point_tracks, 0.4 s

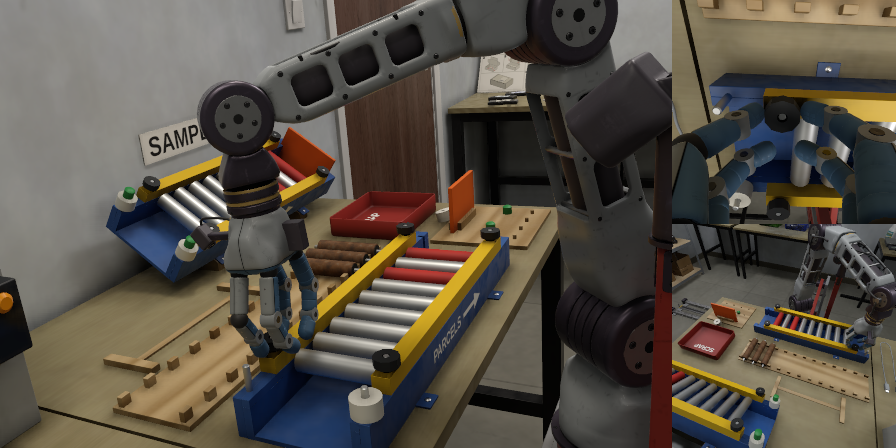R -59 127 764, 19 95 26, 40 -31 86, 28, tips 18 -23 147, 18 21 147, -18 17 145, -18 -15 145. Camera 434, -10 -95 -30
0: (260.5, 234.7, 0.733)
1: (272.9, 344.2, 0.743)
2: (292.7, 324.8, 0.784)
3: (0.018, -0.023, 0.147)
4: (0.018, 0.021, 0.147)
5: (-0.018, 0.017, 0.145)
6: (-0.018, -0.015, 0.145)

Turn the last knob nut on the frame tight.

0: (260.6, 233.1, 0.737)
1: (293.4, 337.1, 0.753)
2: (274.6, 320.4, 0.800)
3: (0.018, -0.026, 0.147)
4: (0.018, 0.025, 0.146)
5: (-0.018, 0.024, 0.146)
6: (-0.018, -0.023, 0.146)
